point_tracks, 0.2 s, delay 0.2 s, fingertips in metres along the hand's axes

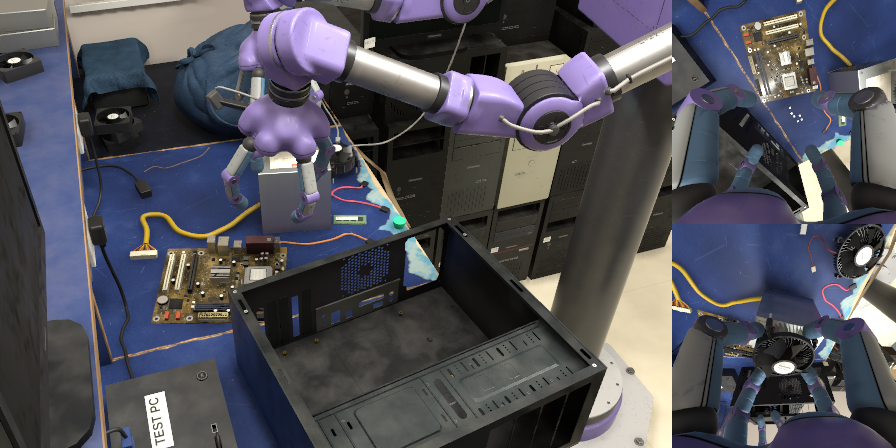R -105 -197 1363, 11 90 42, 91 8 -41, 82, tips 0 -51 178, 49 0 178, 1 51 178, -51 0 178. L -95 -58 1141, -15 70 70, -55 -64 53, 108, tips 0 64 179, 64 0 179, 0 -64 179, -64 0 179. Camera 1681, 0 -78 -63
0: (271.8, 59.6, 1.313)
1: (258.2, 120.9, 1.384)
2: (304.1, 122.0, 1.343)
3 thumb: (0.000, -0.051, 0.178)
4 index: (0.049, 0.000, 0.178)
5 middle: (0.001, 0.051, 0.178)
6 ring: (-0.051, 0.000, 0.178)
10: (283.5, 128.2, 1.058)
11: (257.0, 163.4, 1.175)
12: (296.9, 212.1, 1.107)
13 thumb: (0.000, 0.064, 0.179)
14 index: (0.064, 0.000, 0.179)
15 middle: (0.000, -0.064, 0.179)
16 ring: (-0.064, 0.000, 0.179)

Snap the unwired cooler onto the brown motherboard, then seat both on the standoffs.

0: (277.7, 71.7, 1.295)
1: (267.8, 133.5, 1.363)
2: (309.6, 132.6, 1.334)
3 thumb: (0.000, -0.028, 0.170)
4 index: (0.018, -0.001, 0.166)
5 middle: (0.000, 0.019, 0.166)
6 ring: (-0.019, 0.000, 0.166)
10: (283.5, 128.2, 1.057)
11: (257.0, 163.4, 1.175)
12: (297.0, 212.1, 1.107)
16 ring: (-0.064, 0.000, 0.178)
